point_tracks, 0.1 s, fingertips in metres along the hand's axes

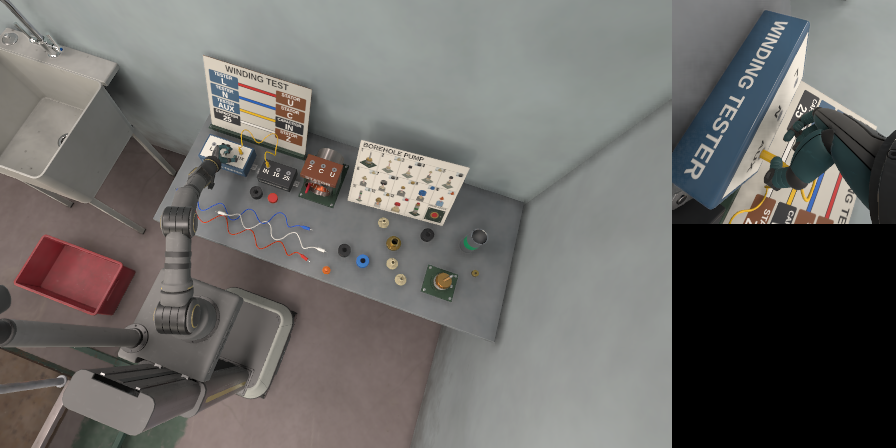R -400 -284 1487, 74 -22 63, -49 -82 29, 16, tips 14 19 91, 14 58 92, 5 37 57. Base. Camera 1416, 2 -31 -95
0: (204.8, 154.4, 1.411)
1: (235.9, 154.7, 1.482)
2: (232.1, 147.8, 1.492)
3 thumb: (0.014, 0.019, 0.091)
4 index: (0.014, 0.058, 0.092)
5 middle: (0.005, 0.037, 0.057)
base: (0.000, 0.000, 0.000)

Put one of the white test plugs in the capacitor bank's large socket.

0: (201.1, 155.4, 1.405)
1: (232.4, 155.6, 1.476)
2: (228.8, 149.0, 1.486)
3 thumb: (0.014, 0.020, 0.091)
5 middle: (0.005, 0.037, 0.061)
